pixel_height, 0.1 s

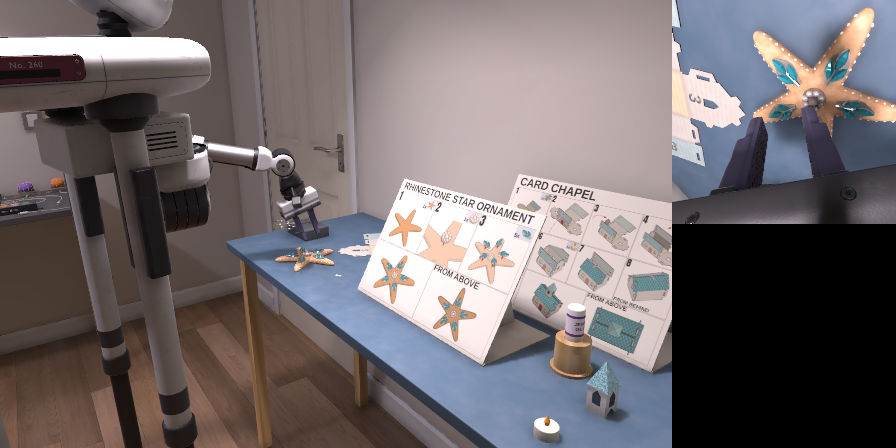R -94 468 1433, 28 95 15, -89 31 -34, 30. Base. Camera 555, -1 30 95, 100 4 0

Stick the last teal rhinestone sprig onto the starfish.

R306220123495501501539 B500500500
